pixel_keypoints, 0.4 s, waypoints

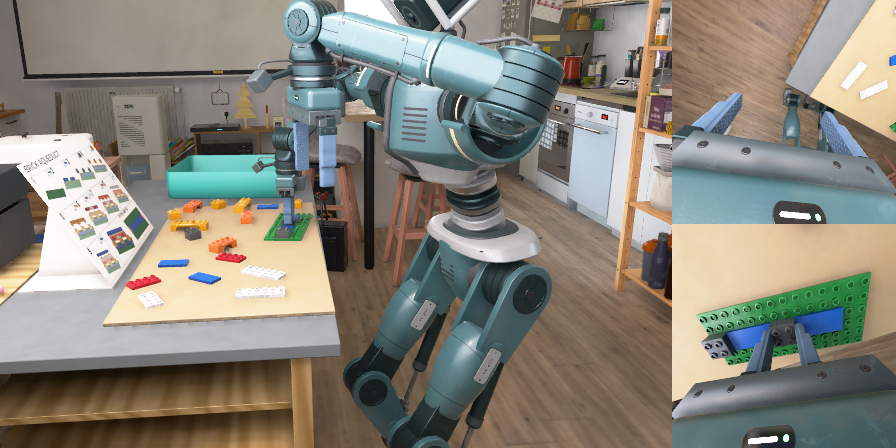R -124 -17 1630, 1 96 29, 9 -29 95, 30. L -33 -80 910, 1 96 29, -34 -27 90, 110. Base. Camera 487, -2 -96 -29

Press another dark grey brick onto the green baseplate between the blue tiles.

R451431503452498511453495494 L475295501464406501491431501 B500500500
